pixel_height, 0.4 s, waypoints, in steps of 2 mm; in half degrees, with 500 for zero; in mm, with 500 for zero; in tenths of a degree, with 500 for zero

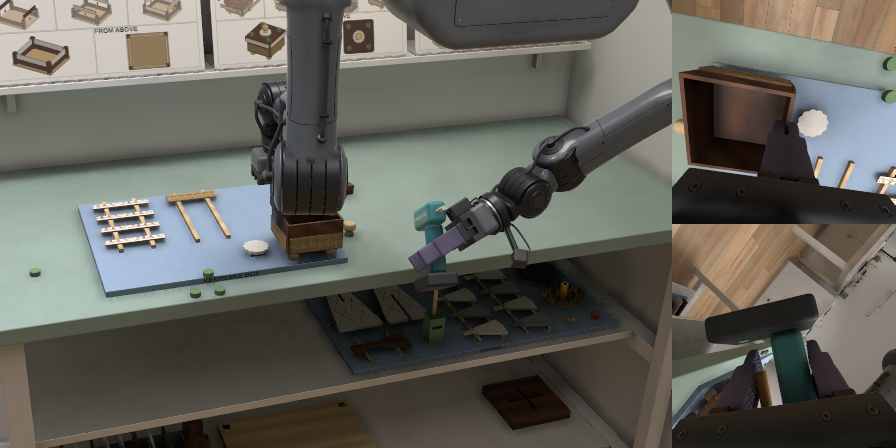R 169 767 1432, -81 39 -43, 13 -61 -78, 52. L -67 769 1575, 0 100 0, -94 0 -33, 3. Base. Camera 1630, 2 44 90, 100 -4 0

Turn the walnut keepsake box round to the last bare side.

R422257432500500500499 L279208432500550500497 B500500500
